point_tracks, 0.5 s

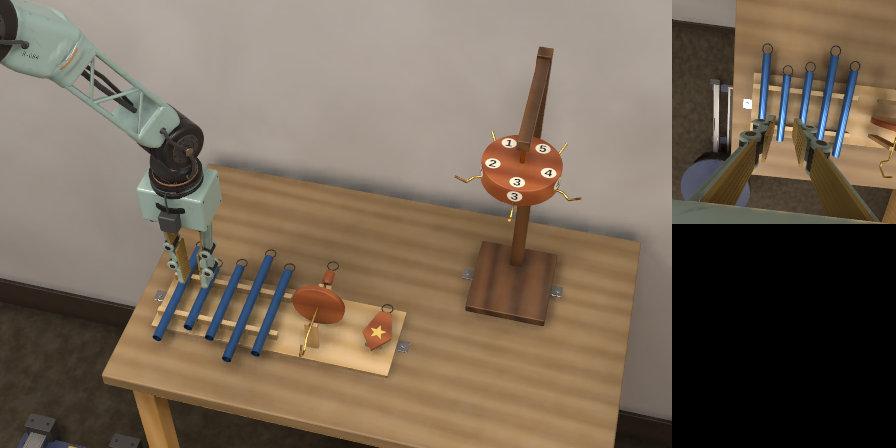R -259 86 2055, 3 67 74, 96 20 -22, 32. Camera 2414, -3 -67 -74
0: (185.2, 226.0, 1.967)
1: (180.6, 267.0, 2.061)
2: (206.8, 272.8, 2.050)

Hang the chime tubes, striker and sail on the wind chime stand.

0: (187.2, 248.1, 2.008)
1: (182.5, 287.5, 2.102)
2: (208.4, 292.9, 2.091)
